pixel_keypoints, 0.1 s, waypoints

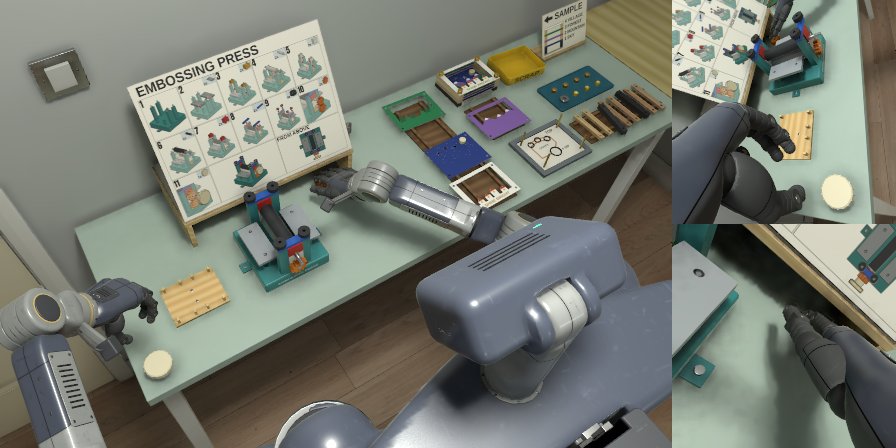R 12 -33 1393, 1 59 81, -52 -69 51, 30, tips 55 104 74, 27 144 97, 4 154 102, -17 145 97, -40 122 85. L -340 175 1013, 0 59 81, -48 71 -51, 33, tips 15 -23 124, 24 -71 126, 6 -71 126, -10 -40 66, -22 -39 59. Base. Camera 1124, 0 -59 -81

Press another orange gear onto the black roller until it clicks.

R503427502509485503499467500t501500500i500499501m500500499r500500500l500500500 L280599500290672499312631501t500500500i501500500m500500500r500500500l500500500 B500501500
